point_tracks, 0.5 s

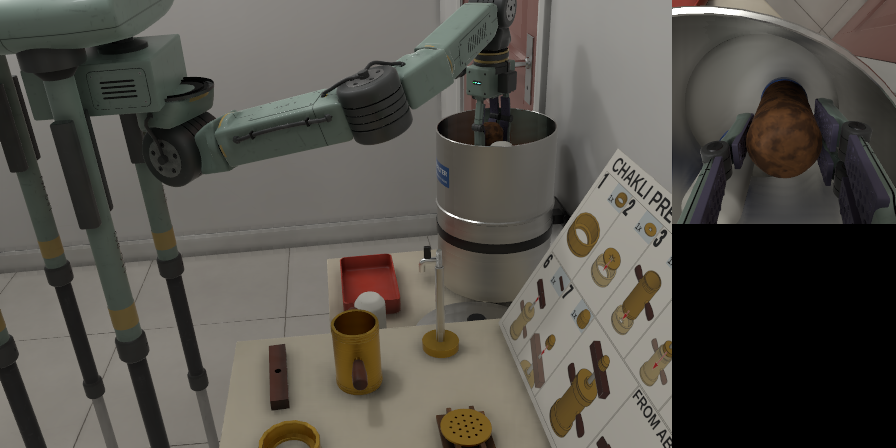R 298 -165 1313, 8 89 45, 72 -36 59, 49. Base. Camera 744, -8 -89 -45
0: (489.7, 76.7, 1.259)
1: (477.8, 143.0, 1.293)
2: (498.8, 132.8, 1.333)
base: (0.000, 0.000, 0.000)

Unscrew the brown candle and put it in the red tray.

0: (489.6, 76.6, 1.259)
1: (495.7, 142.5, 1.287)
2: (481.6, 133.1, 1.339)
